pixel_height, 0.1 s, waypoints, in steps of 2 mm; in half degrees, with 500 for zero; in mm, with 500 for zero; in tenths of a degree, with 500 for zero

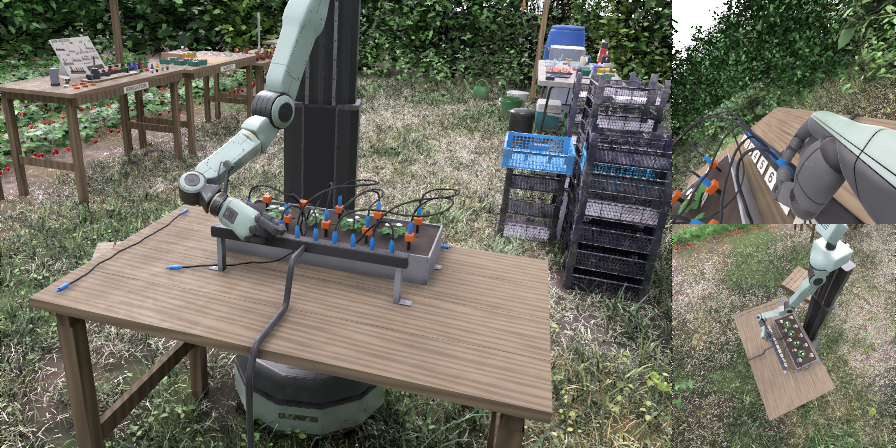R -118 596 1411, 85 44 30, 32 5 -95, 0, tips 23 42 128, 25 66 130, 8 54 76, -13 51 67. Base. Camera 1507, 1 38 93, 100 -3 0

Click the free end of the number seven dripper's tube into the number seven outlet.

R282231451500500500501t504522488i505477483m500500500r499501500 B500500500
